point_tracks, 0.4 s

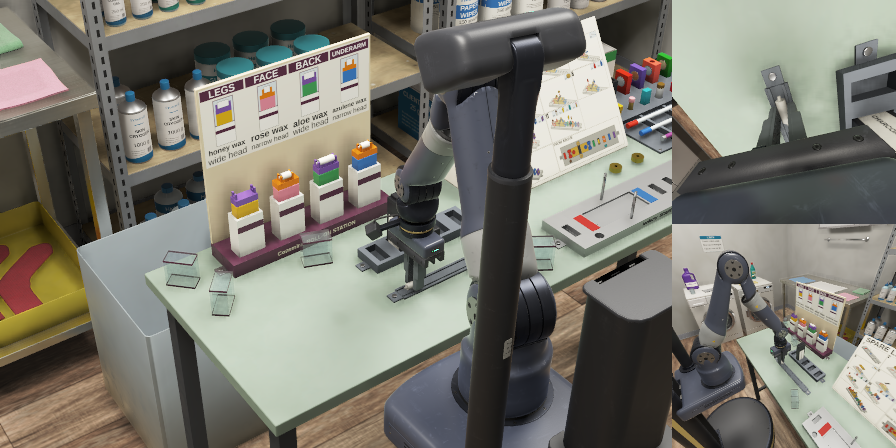R 149 106 1929, 2 81 59, -57 -48 67, 13. Base. Camera 1245, -2 -81 -59
0: (415.4, 228.1, 1.858)
1: (418.9, 283.6, 1.918)
2: (408.2, 274.7, 1.940)
base: (0.000, 0.000, 0.000)

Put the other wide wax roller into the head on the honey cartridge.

0: (415.3, 224.1, 1.854)
1: (416.5, 278.4, 1.917)
2: (409.3, 272.3, 1.932)
